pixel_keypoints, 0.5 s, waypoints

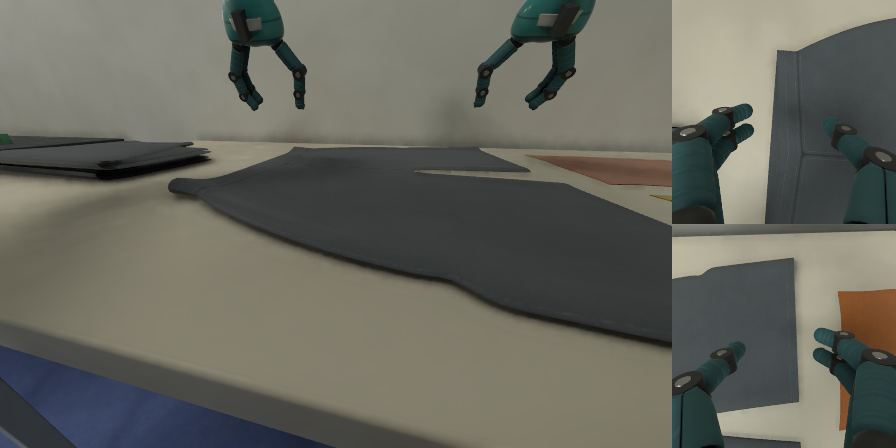R 319 -231 410, 12 57 81, 98 7 -19, 70, tips 0 -49 146, 12 38 147, -12 38 147. L -117 -237 426, 6 57 82, 98 13 -16, 72, tips 0 49 146, 12 -40 147, -12 -40 147. Base. Head 0 26. Camera 887, 0 -90 -44

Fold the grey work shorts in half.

R687220663638328621675326633t500516499i500489499m500489499 L433223620465330602434328591t500485499i500511499m500511499 B500500500
